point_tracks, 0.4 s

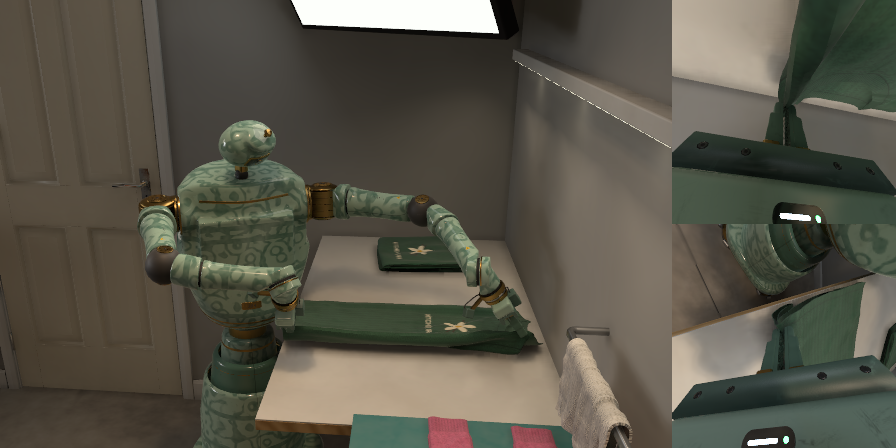R -123 275 1703, 3 64 77, 4 -77 64, 4. L 484 279 1659, 59 76 27, 6 -37 93, 5. Base. Camera 1708, -1 -94 -33
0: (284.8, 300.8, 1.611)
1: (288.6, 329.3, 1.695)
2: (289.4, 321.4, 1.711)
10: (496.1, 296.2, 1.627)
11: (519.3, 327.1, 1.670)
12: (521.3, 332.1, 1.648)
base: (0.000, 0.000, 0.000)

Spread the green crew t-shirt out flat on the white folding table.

0: (284.6, 304.3, 1.604)
1: (288.1, 331.5, 1.691)
2: (288.9, 324.9, 1.703)
10: (496.4, 302.6, 1.618)
11: (519.9, 333.4, 1.661)
12: (522.0, 338.9, 1.636)
